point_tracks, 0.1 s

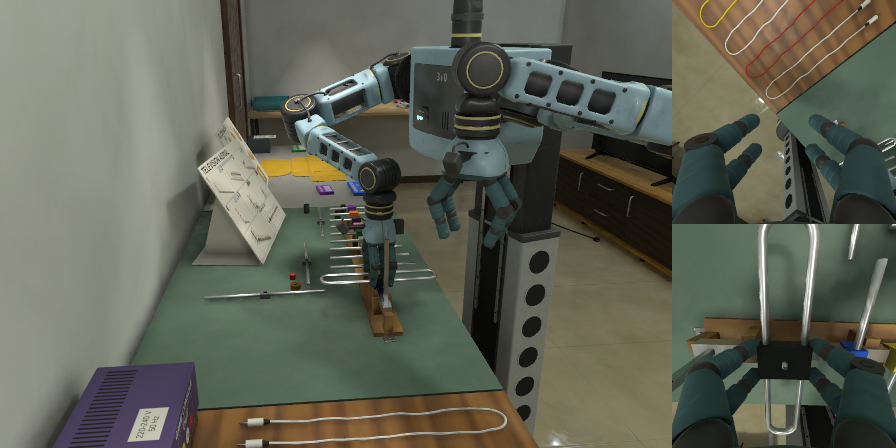R 93 109 1202, 2 94 33, -13 -32 94, 50, tips 18 -32 130, 19 34 131, -19 33 131, -19 -33 131. L 192 8 779, 3 94 33, -82 -16 55, 50, tips 19 33 131, 19 -33 131, -19 -33 131, -19 33 131. Base. Camera 579, -1 -94 -33
0: (378.0, 221.1, 1.162)
1: (380.9, 279.8, 1.169)
2: (374.4, 266.7, 1.234)
3: (0.018, -0.032, 0.130)
4: (0.019, 0.034, 0.131)
5: (-0.019, 0.033, 0.131)
6: (-0.019, -0.033, 0.131)
10: (475.1, 144.9, 0.740)
11: (447.7, 224.9, 0.798)
12: (494.9, 233.2, 0.760)
13: (0.019, 0.033, 0.131)
14: (0.019, -0.033, 0.131)
15: (-0.019, -0.033, 0.131)
16: (-0.019, 0.033, 0.131)
base: (0.000, 0.000, 0.000)

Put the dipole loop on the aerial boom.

0: (377.7, 224.2, 1.164)
1: (379.8, 281.3, 1.178)
2: (374.8, 270.9, 1.230)
3: (0.018, -0.016, 0.127)
4: (0.019, 0.009, 0.124)
5: (-0.019, 0.008, 0.124)
6: (-0.019, -0.009, 0.124)
10: (475.2, 145.0, 0.740)
11: (447.8, 224.9, 0.798)
12: (494.9, 233.2, 0.760)
13: (0.019, 0.034, 0.131)
15: (-0.019, -0.032, 0.131)
16: (-0.019, 0.032, 0.131)
